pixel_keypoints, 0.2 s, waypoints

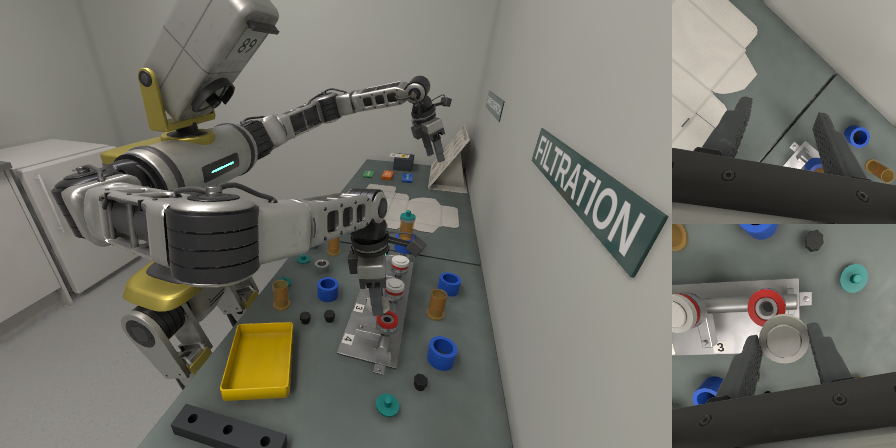R 84 154 638, 16 88 44, -12 46 -88, 45. L 312 -219 994, 40 77 50, 20 46 -86, 60. Base. Camera 594, 1 -89 -46

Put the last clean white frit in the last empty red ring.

R541538526546596521548624531 L588342500 B500500500
